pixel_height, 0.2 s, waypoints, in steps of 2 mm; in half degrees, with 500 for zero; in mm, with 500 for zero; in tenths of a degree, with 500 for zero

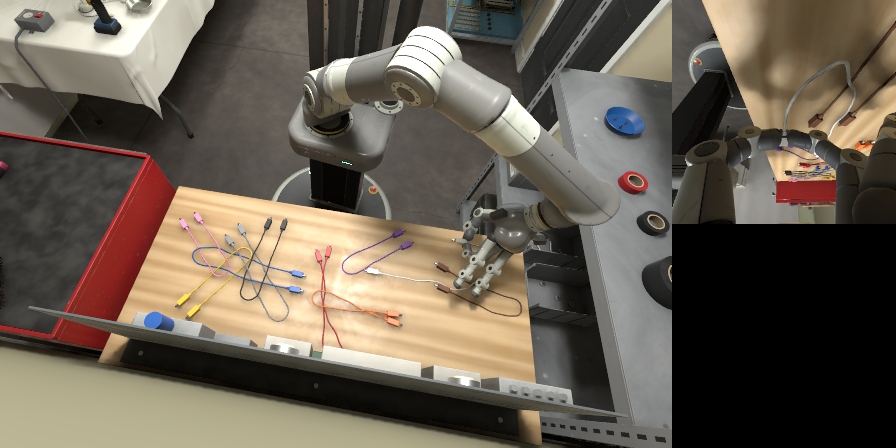R 354 762 345, -48 87 8, -23 -4 -97, 6, tips 0 -15 156, 30 125 156, 0 14 160, -30 126 155. Base. Camera 1666, 3 89 46, 100 -3 0

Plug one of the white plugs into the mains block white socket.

R466251458500469500494t500519487i500500500m500467474r500500500 B500500500
